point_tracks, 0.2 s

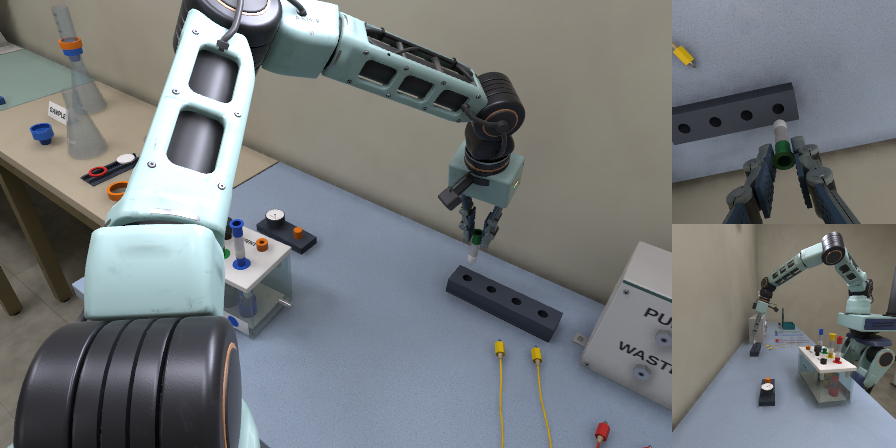R 249 15 862, 16 60 78, -83 -35 44, 20. Base. Camera 1443, 2 -79 -62
0: (482.4, 186.6, 0.768)
1: (487.9, 236.0, 0.853)
2: (466.3, 227.8, 0.870)
base: (0.000, 0.000, 0.000)

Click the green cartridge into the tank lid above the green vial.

0: (488.3, 157.9, 0.734)
1: (485.9, 209.6, 0.825)
2: (474.2, 206.1, 0.833)
